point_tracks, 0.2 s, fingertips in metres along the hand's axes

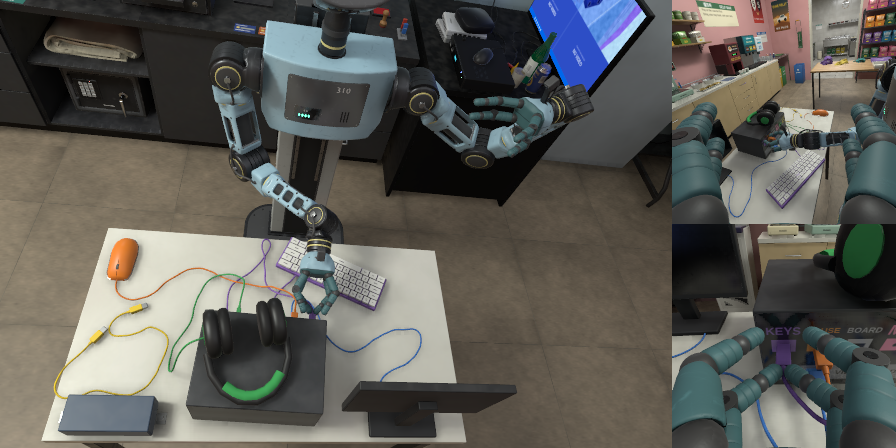R -53 199 1042, -8 95 -31, -99 -12 -12, 32, tips 18 -25 131, 19 24 131, -19 8 127, -19 -9 128. L 339 -206 942, -91 30 -30, -42 -71 57, 112, tips 19 66 131, 19 -66 131, -19 -66 131, -19 66 131. Base. Camera 1084, 17 -55 -82
0: (317.0, 258.2, 1.080)
1: (323.4, 309.1, 1.046)
2: (301.3, 306.9, 1.039)
3 thumb: (0.018, -0.025, 0.131)
4 index: (0.019, 0.024, 0.131)
5 middle: (-0.019, 0.008, 0.127)
6 ring: (-0.019, -0.009, 0.128)
10: (538.6, 112.9, 0.979)
11: (476.4, 108.1, 0.980)
12: (515.4, 144.4, 0.905)
13 thumb: (0.019, 0.066, 0.131)
14 index: (0.019, -0.066, 0.131)
15 middle: (-0.019, -0.066, 0.131)
16 ring: (-0.019, 0.066, 0.131)
base: (0.000, 0.000, 0.000)

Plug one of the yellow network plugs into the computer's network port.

0: (316.8, 258.1, 1.082)
1: (334.7, 310.0, 1.050)
2: (289.6, 305.6, 1.037)
3 thumb: (0.018, -0.056, 0.131)
4 index: (0.019, 0.056, 0.131)
5 middle: (-0.019, 0.075, 0.123)
6 ring: (-0.019, -0.073, 0.124)
10: (538.9, 114.0, 0.978)
11: (476.6, 109.2, 0.979)
12: (515.6, 145.7, 0.904)
